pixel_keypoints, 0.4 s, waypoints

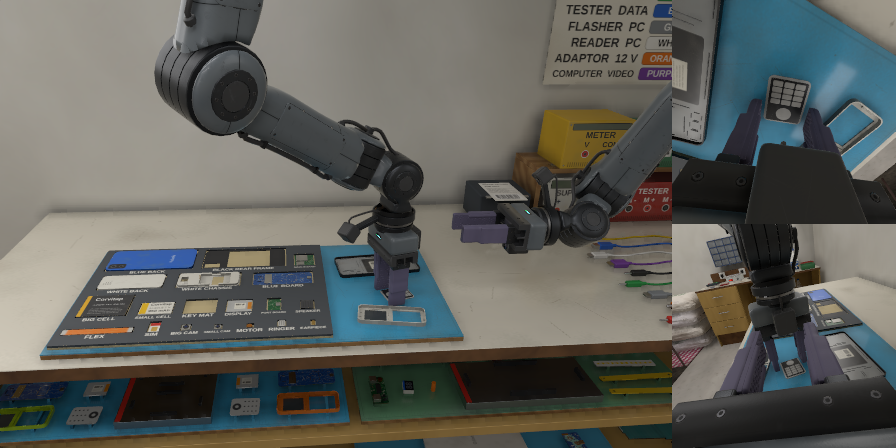R 217 6 898, -100 2 -9, -9 -41 91, 42. L 93 115 923, -1 91 41, 35 38 -85, 47. Base. Camera 499, 1 -91 -40

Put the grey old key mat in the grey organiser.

R694501500 L556504501560611503545585498
